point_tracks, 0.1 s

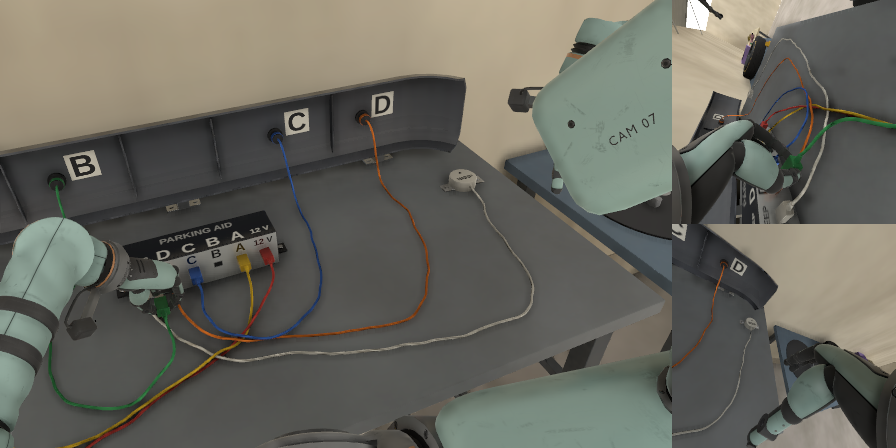R 291 -75 697, 2 80 60, 35 -57 75, 81, tips 13 -10 103, 18 89 104, 3 90 105. L -251 117 767, -14 60 79, -87 31 -39, 5, tips 13 -27 104, 15 -52 105, 5 -38 53. Camera 619, -2 -80 -60
0: (581.0, 76.6, 0.625)
1: (556.2, 185.2, 0.659)
2: (559.1, 147.5, 0.734)
3: (0.013, -0.010, 0.103)
4: (0.018, 0.089, 0.104)
5: (0.003, 0.090, 0.105)
10: (149.4, 258.5, 0.673)
11: (151.7, 307.8, 0.763)
12: (169.1, 301.4, 0.772)
13: (0.013, -0.027, 0.104)
14: (0.015, -0.052, 0.105)
15: (0.005, -0.038, 0.053)

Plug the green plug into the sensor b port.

0: (581.2, 76.6, 0.625)
1: (556.3, 185.2, 0.659)
2: (559.2, 147.5, 0.734)
10: (182.5, 242.4, 0.698)
11: (184.7, 290.4, 0.790)
12: (197.9, 286.0, 0.797)
13: (0.015, -0.042, 0.098)
14: (0.016, -0.037, 0.099)
15: (0.005, -0.037, 0.053)
